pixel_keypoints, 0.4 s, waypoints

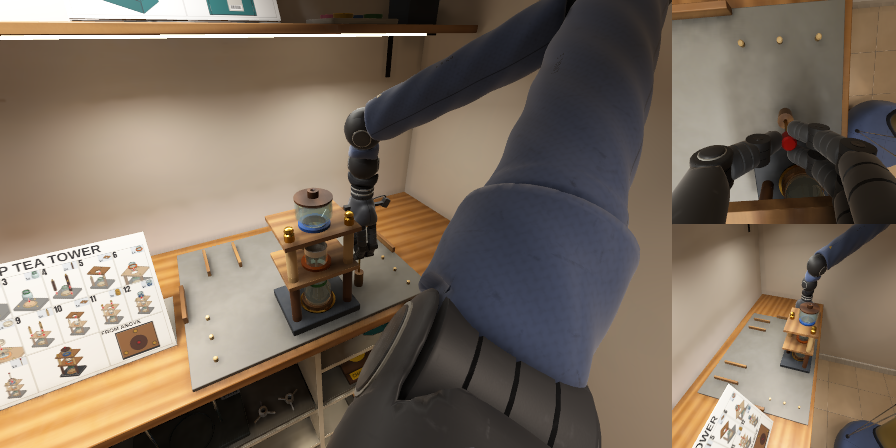R 68 74 888, 0 85 53, 33 50 -80, 4, tips 0 -13 176, 15 13 177, -15 15 177. Base. Head -62 32. Camera 1483, 0 -85 -53

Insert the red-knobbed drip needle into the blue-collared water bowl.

R525462470522515468524519476t500507497i500492498m500494498 B500500500 E501500
